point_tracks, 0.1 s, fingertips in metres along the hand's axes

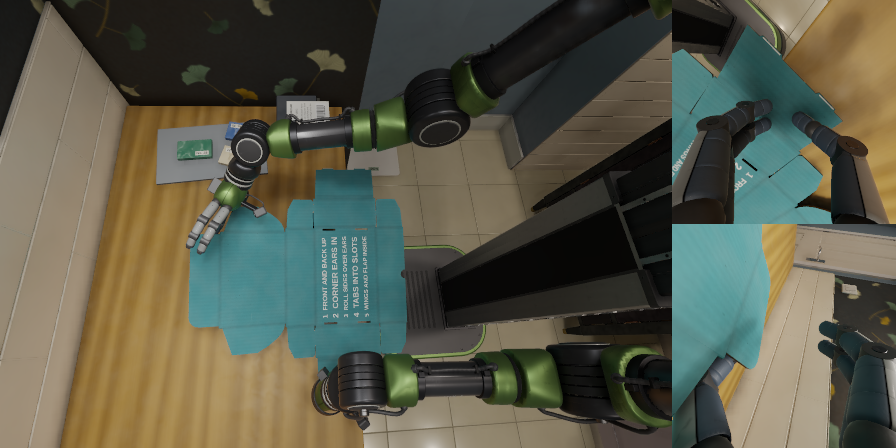R -278 40 687, -46 88 -12, 19 -3 -98, 78, tips 0 -49 145, 12 46 147, -12 46 147. L 12 330 726, 12 19 98, -77 63 -3, 22, tips 0 18 145, 12 -21 147, -12 -21 147. Base. Camera 1675, 7 -33 -94
0: (230.7, 192.2, 0.701)
1: (206.3, 241.5, 0.735)
2: (196.5, 242.7, 0.639)
3 thumb: (0.000, -0.049, 0.145)
4 index: (0.012, 0.046, 0.147)
5 middle: (-0.012, 0.046, 0.147)
10: (333.5, 389.0, 0.609)
11: (333.0, 378.5, 0.726)
12: (347.5, 366.4, 0.727)
13 thumb: (0.000, 0.018, 0.145)
14 index: (0.012, -0.021, 0.147)
15 middle: (-0.012, -0.021, 0.147)
base: (0.000, 0.000, 0.000)

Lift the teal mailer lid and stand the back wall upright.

0: (229.5, 186.3, 0.656)
1: (204.3, 241.2, 0.688)
2: (192.5, 238.5, 0.583)
3 thumb: (0.000, -0.054, 0.145)
4 index: (0.012, 0.051, 0.147)
5 middle: (-0.012, 0.051, 0.147)
10: (333.7, 387.8, 0.620)
11: (330.9, 379.5, 0.737)
12: (351.4, 362.5, 0.737)
13 thumb: (0.000, 0.036, 0.149)
